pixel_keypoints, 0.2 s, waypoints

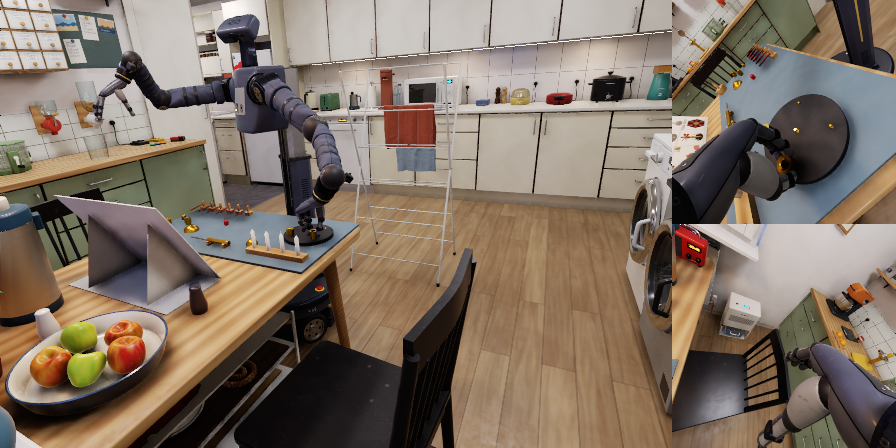R -866 -429 1541, 7 93 35, -84 25 -48, 96, tips 15 -12 123, 21 106 124, 4 106 125, -13 107 122, -28 104 102. L -72 24 1277, 5 94 33, 79 16 -60, 18, tips 15 -31 124, 24 -63 125, 6 -64 125, -10 -43 56, -22 -42 51. Base. Camera 1270, -7 -93 -35

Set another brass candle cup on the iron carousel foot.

R272288500t500500500 L474457499480511503475509496t499486496i498506498m500509497r501500500l501501501 B500500500
